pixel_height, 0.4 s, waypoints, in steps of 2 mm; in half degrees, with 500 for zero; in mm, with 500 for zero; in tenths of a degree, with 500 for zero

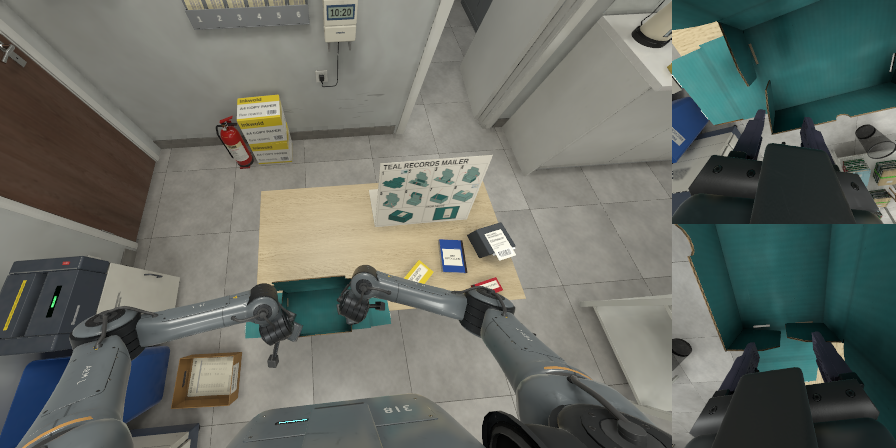R 48 861 12, -1 100 1, -20 -1 98, 77. L -155 839 -54, -1 100 -7, 93 -2 -37, 52. Base. Camera 1745, 0 93 36, 100 0 0

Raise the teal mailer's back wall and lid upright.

R349306439499500499501 L284328427485447504501 B500500500
